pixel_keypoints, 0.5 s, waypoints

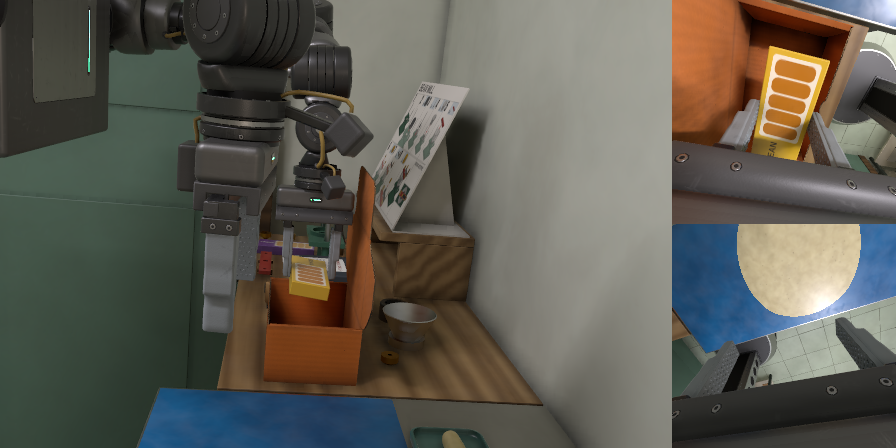R -83 51 533, -10 97 23, -2 23 -97, 110. L -39 67 989, -9 98 15, -99 -7 -9, 55. Base. Camera 1259, 9 -97 -23

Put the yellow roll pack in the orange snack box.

R406370500 L478496513451612510493616510
